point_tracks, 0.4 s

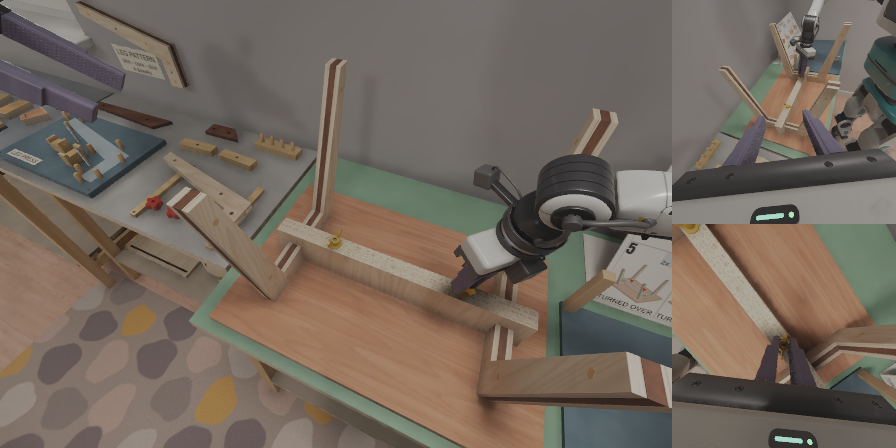R 223 101 532, -6 51 86, 94 -26 22, 17. L -288 -160 377, 82 35 45, 3 76 -64, 66. Base. Head 0 50. Camera 595, 0 -65 -76
0: (500.7, 252.0, 0.429)
1: (455.4, 285.2, 0.528)
2: (473.7, 278.8, 0.536)
10: (-36.2, 28.6, 0.322)
11: (80.8, 109.8, 0.349)
12: (113.5, 75.0, 0.404)
base: (0.000, 0.000, 0.000)
head: (-0.001, 0.868)

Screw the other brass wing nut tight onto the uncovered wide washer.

0: (497.0, 254.9, 0.431)
1: (458.8, 284.0, 0.534)
2: (470.1, 283.0, 0.536)
10: (-36.1, 28.6, 0.322)
11: (80.8, 109.8, 0.349)
12: (113.5, 75.1, 0.404)
head: (-0.004, 0.867)
